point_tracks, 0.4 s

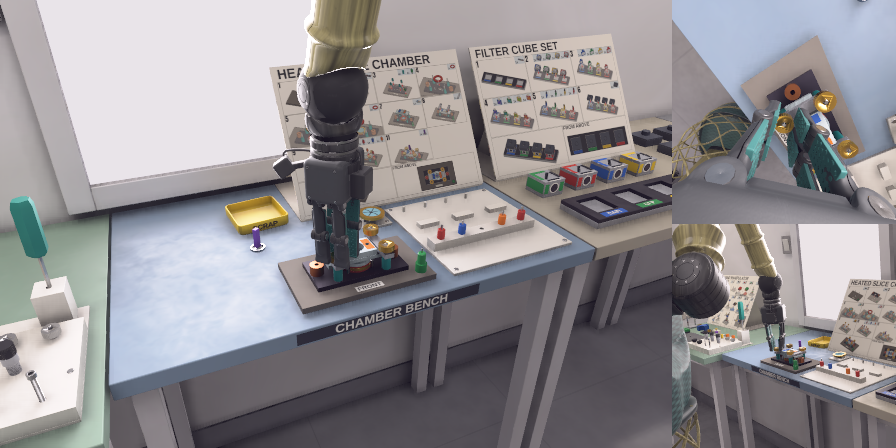R 2 35 708, 3 88 48, 43 -44 79, 21. Base. Camera 440, -2 -88 -48
0: (334.3, 171.0, 0.650)
1: (330.3, 254.2, 0.691)
2: (342.4, 240.7, 0.724)
base: (0.000, 0.000, 0.000)

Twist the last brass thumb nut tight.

0: (333.3, 170.0, 0.649)
1: (326.8, 255.3, 0.686)
2: (343.4, 238.4, 0.726)
